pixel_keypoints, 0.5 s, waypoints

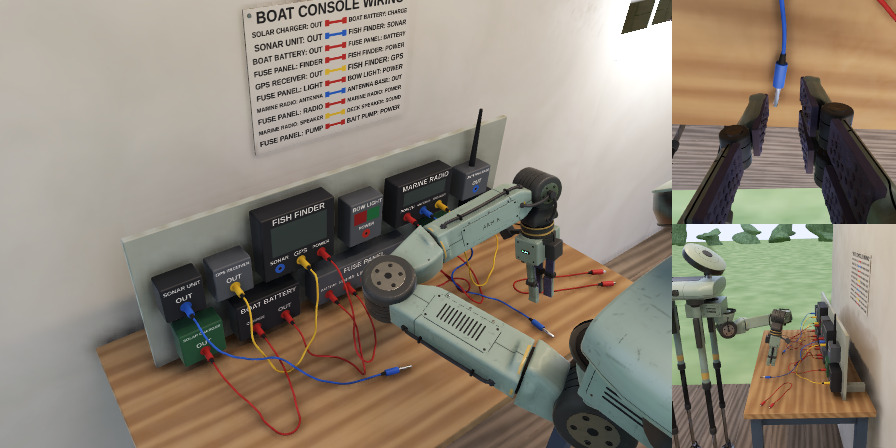R 436 143 1137, 19 87 46, 76 -43 49, 23. Base. Camera 853, 1 -83 -56

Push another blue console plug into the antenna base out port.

R694570541688642540701631535
